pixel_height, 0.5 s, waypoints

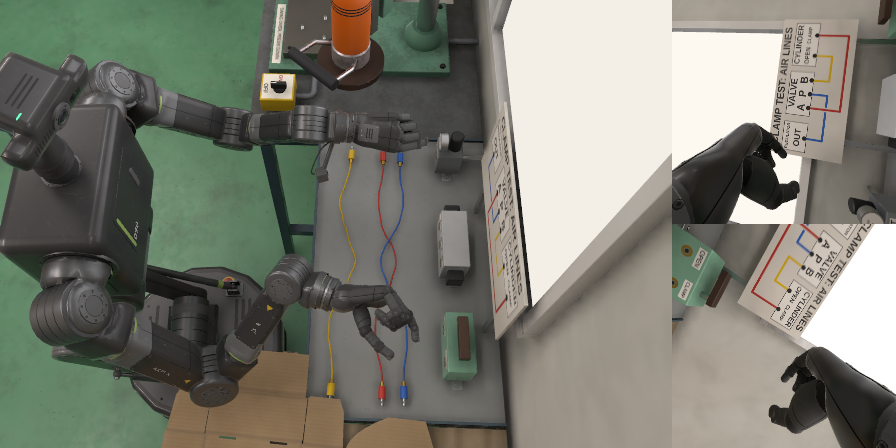R 95 1007 261, 53 8 -85, 85 -9 52, 22, tips 15 21 125, 15 73 125, 6 44 75, -10 40 66, -21 39 60. L 147 1042 701, 75 51 41, -65 48 59, 22, tips 15 -21 125, 15 -73 125, 6 -44 74, -9 -40 66, -21 -39 60. Base. Camera 1326, -1 90 44, 100 1 0

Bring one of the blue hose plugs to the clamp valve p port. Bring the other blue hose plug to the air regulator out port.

R380349223559542518499t500500500i500500500m501500500r500500500l501500500 L387141195512456545499t500500500i500500500m500500499r500500500l500500500 B500500500
